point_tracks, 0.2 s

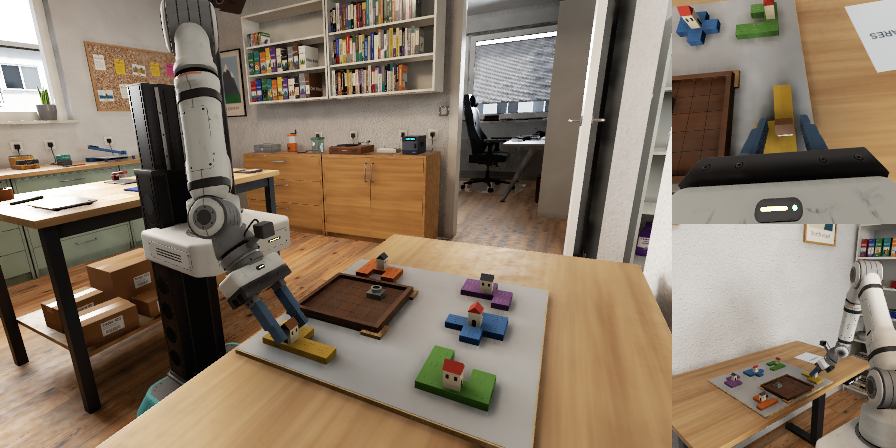R -76 169 615, 59 80 -13, -51 24 -82, 46. Base. Camera 368, -4 -96 -27
0: (247.5, 266.5, 0.631)
1: (300.4, 317.0, 0.642)
2: (275.8, 335.9, 0.588)
base: (0.000, 0.000, 0.000)

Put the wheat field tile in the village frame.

0: (247.0, 266.3, 0.630)
1: (292.9, 322.2, 0.625)
2: (283.3, 329.7, 0.604)
